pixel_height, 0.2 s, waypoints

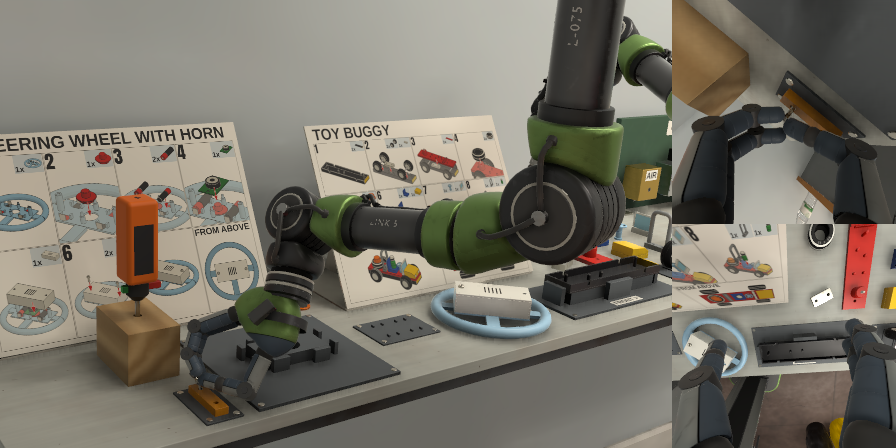R 406 331 1513, -9 99 12, 81 0 59, 126, tips 0 -75 146, 12 74 147, -12 74 147. L -137 502 989, -73 64 -23, 64 53 -56, 0, tips 0 8 129, 12 -8 131, -12 -5 129. Base. Camera 524, 2 28 96, 100 -7 0

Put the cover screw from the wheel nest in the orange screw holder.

R557172193500500500500 L196379022500500500501t500497498i500506496m500500500 B500500500
